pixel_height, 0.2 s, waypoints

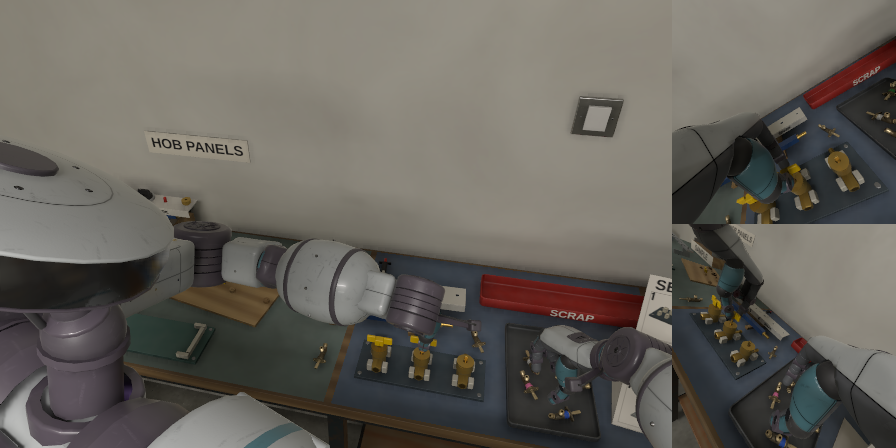R 372 857 655, -8 99 9, -19 -11 98, 28, tips 21 24 153, 22 91 155, 9 54 93. L 153 849 757, 1 100 5, -17 5 -98, 0, tips 22 -44 153, 25 -72 155, 9 -56 78. Base. Camera 954, -2 59 81, 100 3 0

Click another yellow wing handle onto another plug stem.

R545379097500500500499t500501500i500499500m500500500 L422338102500500500500t503483494i502516494m500500500 B500500500
